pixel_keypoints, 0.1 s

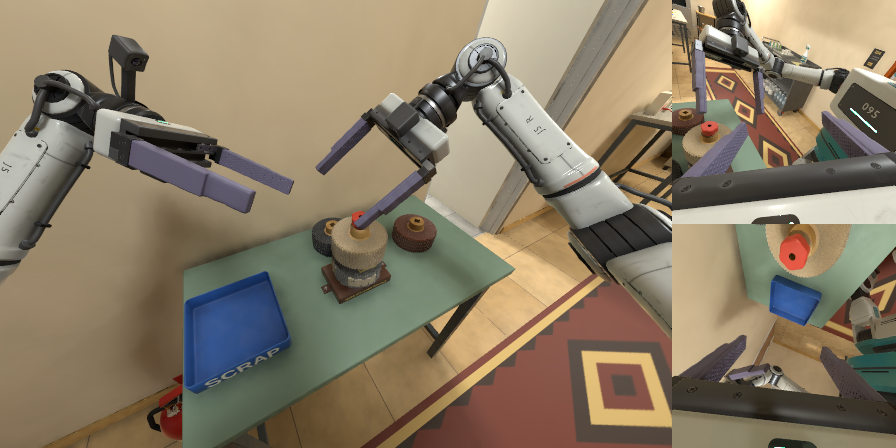R 11 -55 390, -73 63 26, 48 75 -46, 128. L -89 -44 291, 91 41 2, -10 26 -96, 128. Base. Head -7 41. Camera 559, 0 -75 -66

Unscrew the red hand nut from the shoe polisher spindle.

R542385523480433555517507509 L346391501 B500500500 E499500
